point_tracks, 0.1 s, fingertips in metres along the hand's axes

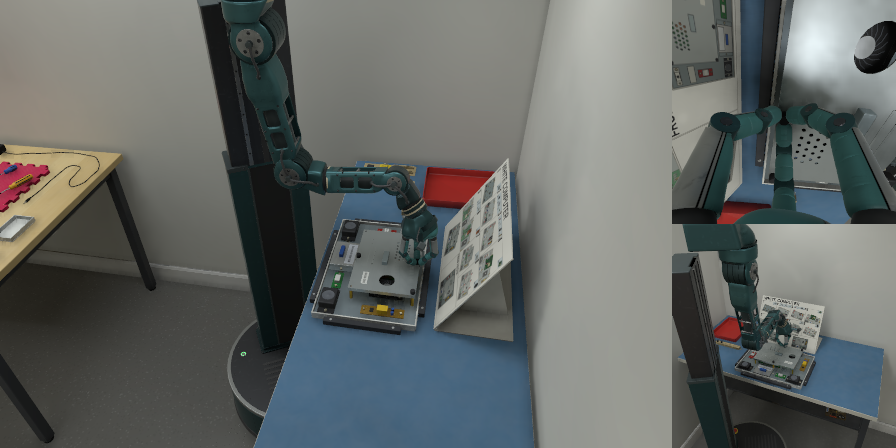R 221 95 1441, 5 79 61, -83 -31 47, 8, tips 0 -12 152, 10 6 151, -11 6 151. Base. Camera 1043, -5 -79 -62
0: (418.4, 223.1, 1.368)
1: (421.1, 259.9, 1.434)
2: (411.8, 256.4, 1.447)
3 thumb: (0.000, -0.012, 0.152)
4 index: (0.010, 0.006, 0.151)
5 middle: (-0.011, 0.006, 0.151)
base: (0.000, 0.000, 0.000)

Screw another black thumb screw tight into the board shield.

0: (418.5, 223.4, 1.368)
1: (418.7, 260.1, 1.436)
2: (413.8, 256.2, 1.449)
3 thumb: (0.000, -0.005, 0.148)
4 index: (0.002, 0.001, 0.146)
5 middle: (-0.001, 0.000, 0.146)
